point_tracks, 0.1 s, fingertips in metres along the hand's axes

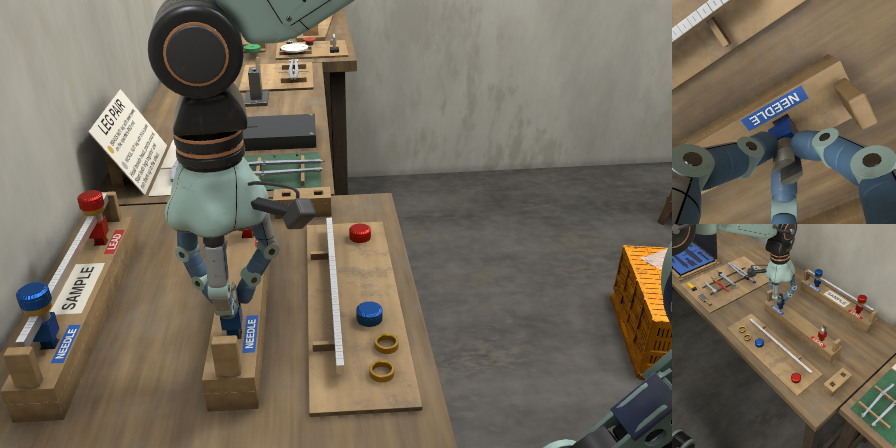R -107 71 650, 2 87 50, -85 28 -44, 13, tips 0 -13 147, 12 7 147, -13 8 146. Camera 477, -3 -86 -50
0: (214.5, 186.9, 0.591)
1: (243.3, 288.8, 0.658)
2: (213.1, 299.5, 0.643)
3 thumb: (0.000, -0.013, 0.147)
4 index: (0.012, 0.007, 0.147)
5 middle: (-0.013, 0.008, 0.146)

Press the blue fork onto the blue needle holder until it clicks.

0: (214.9, 189.9, 0.592)
1: (237.8, 293.3, 0.656)
2: (219.3, 299.9, 0.647)
3 thumb: (0.000, -0.010, 0.145)
4 index: (0.008, 0.004, 0.145)
5 middle: (-0.008, 0.004, 0.144)
